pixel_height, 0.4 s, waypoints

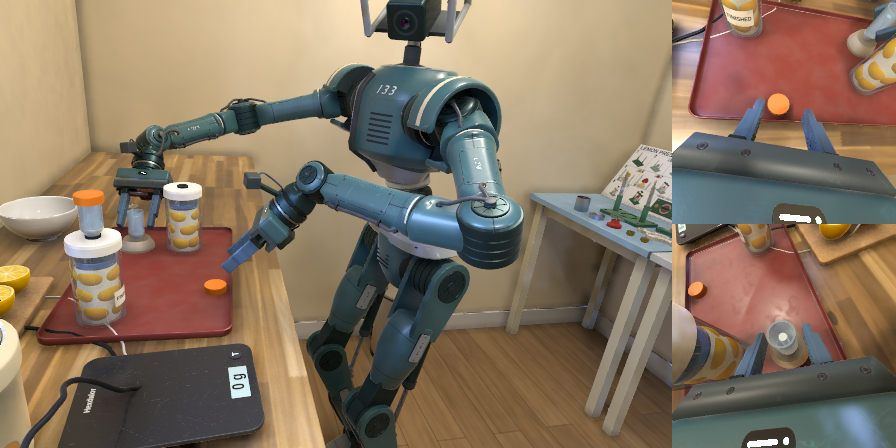R -393 371 901, 6 68 -73, -100 0 -8, 50. L -157 363 750, -69 72 -5, -6 1 100, 53. Base. Camera 432, 3 35 94, 100 -8 0

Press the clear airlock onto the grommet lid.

R135222061500500500471 L232256069 B500500500
